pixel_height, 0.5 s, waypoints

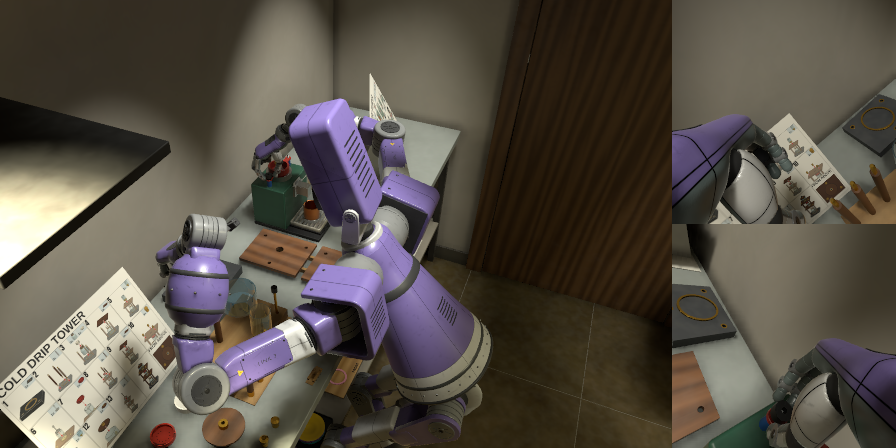R -209 1098 1585, 1 100 0, -99 1 -15, 22, tips 15 28 124, 24 65 125, 5 66 125, -10 40 62. L -326 929 932, 0 100 0, 85 0 -52, 43, tips 15 -18 124, 24 -75 126, 6 -76 125, -10 -40 66. Base. Camera 1313, 0 64 77, 100 -1 0

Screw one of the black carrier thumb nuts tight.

R268173216500421501494t500503500i499498500m501496500r500500504 L184279384500500500499t500499500i500501500r500500500
